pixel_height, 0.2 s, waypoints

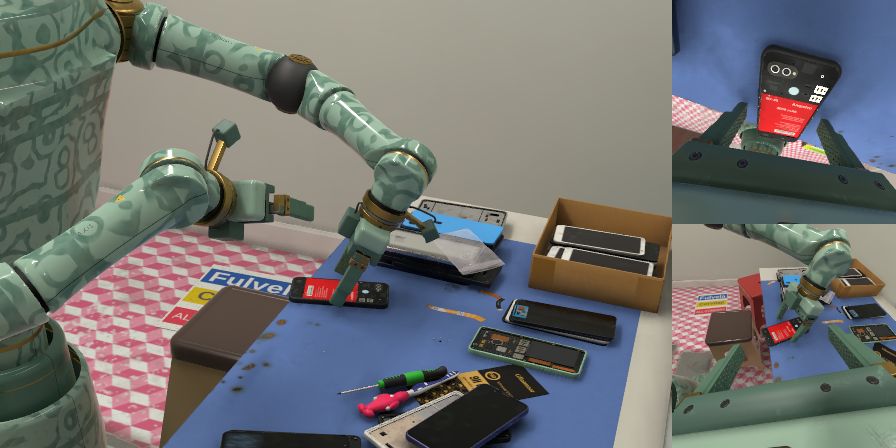R -68 559 1239, 48 47 74, 88 -27 -40, 110. L 39 730 1378, -41 91 3, -7 1 -100, 92. Camera 753, 2 42 91, 100 -4 0

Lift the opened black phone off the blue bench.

R266214193 L340285016500500499500
